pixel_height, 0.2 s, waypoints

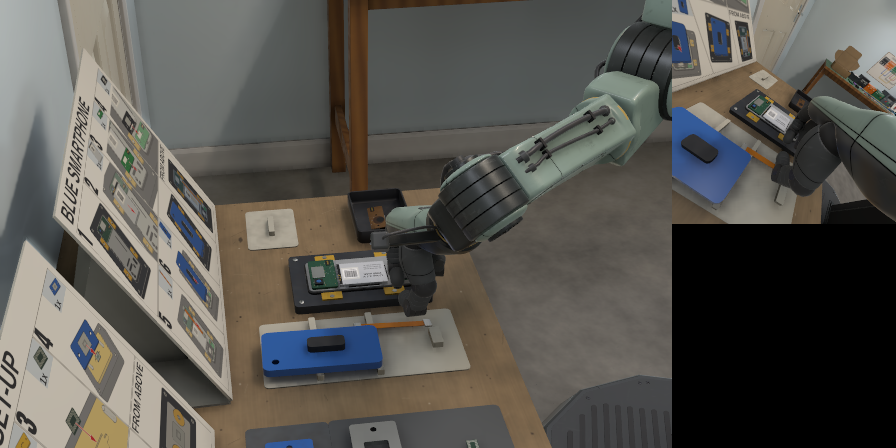R 70 719 955, -10 99 6, -19 -8 98, 7, tips 22 38 129, 24 75 131, 8 52 89, -13 49 80. Base. Camera 756, -1 54 84, 100 2 0

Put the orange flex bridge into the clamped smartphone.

R402303031500514501499t500500500i500500500m500500499r499500500
